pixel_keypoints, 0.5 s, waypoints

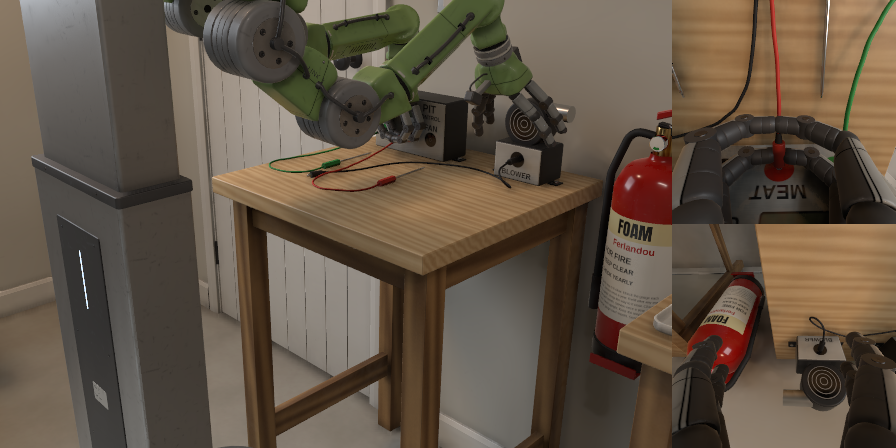R 322 -169 1307, 39 72 57, -67 -20 71, 126, tips 18 -74 147, 18 74 147, -18 74 147, -18 -74 147. L 135 -183 1662, -1 94 35, -65 -27 71, 0, tips 19 -4 128, 18 -13 128, -18 -15 130, -18 6 129. Base. Camera 454, -1 -93 -36

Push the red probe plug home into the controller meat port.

R663273502717364502647351501t500500500i500500500m500500500r500501500 L565294505560372505566375505t500481481i500530475m500537469r500466468 B500500500
